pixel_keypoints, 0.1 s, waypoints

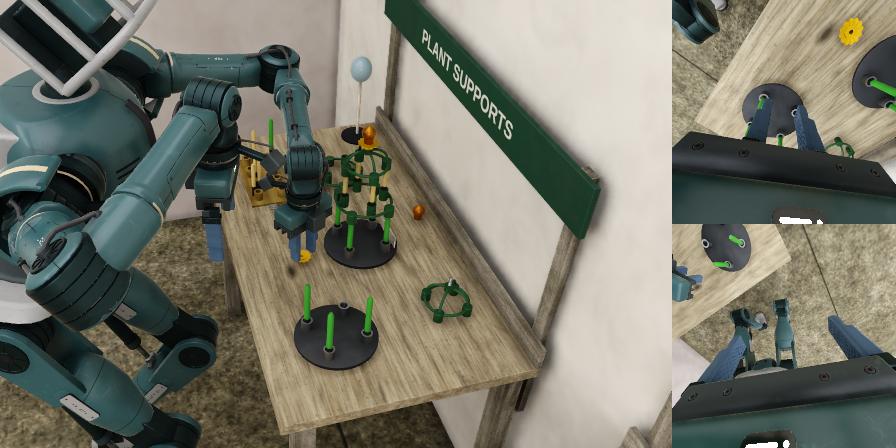R -169 4 1068, -4 78 63, -1 63 -78, 110. L -65 52 1420, -3 77 63, 70 -43 57, 31. Base. Camera 1740, 4 -78 -63

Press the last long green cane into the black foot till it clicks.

R381402500392463500380545500 L459417553468480550449495551 B500499500
